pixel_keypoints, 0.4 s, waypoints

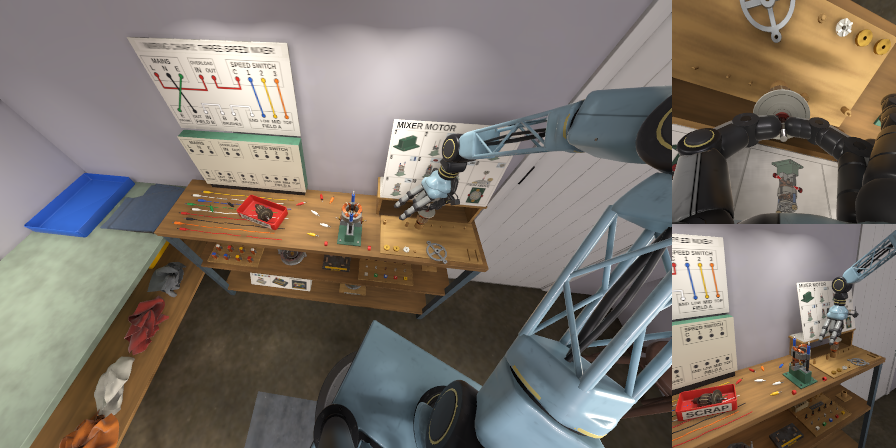R 359 -60 885, -5 59 80, -98 11 -14, 2, tips 0 -15 157, 30 113 166, 0 10 159, -30 113 166. Camera 806, 0 -58 -81

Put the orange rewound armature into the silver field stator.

R602442497591475496589475498t500510495i500490506m500485491r500487508
